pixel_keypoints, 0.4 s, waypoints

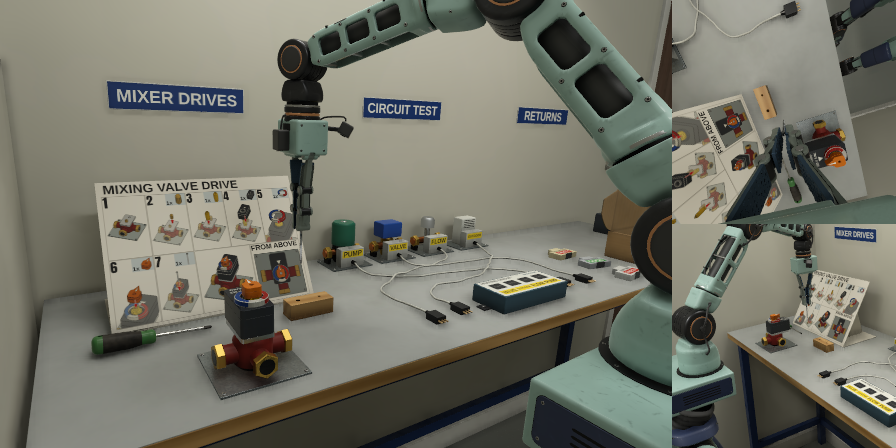R -66 -9 833, -3 97 24, 46 22 -86, 7. Base. Camera 401, 3 -97 -23

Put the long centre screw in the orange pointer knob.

R447377423443480415452482434 B500500500
